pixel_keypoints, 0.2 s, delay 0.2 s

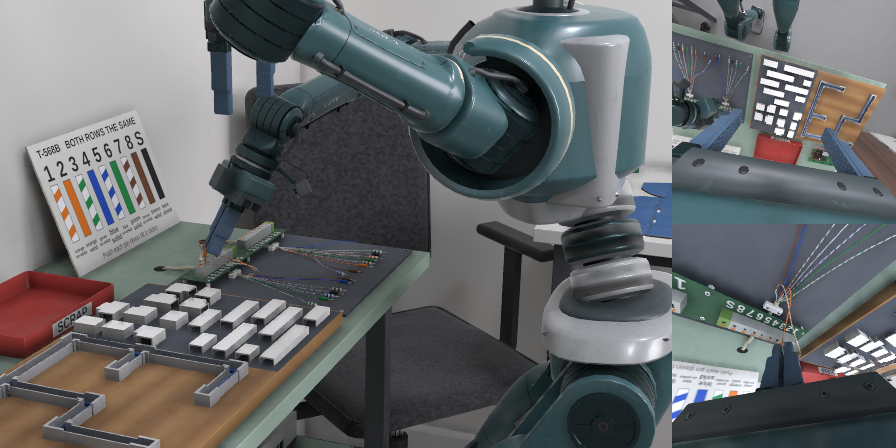R -180 31 1651, -45 89 6, 43 27 -86, 4. L -110 -156 1353, 0 96 29, -35 27 -90, 110. Base. Camera 1376, 1 -96 -29

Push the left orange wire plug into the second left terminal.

R413426501375533500379537502 L407157500 B500500500
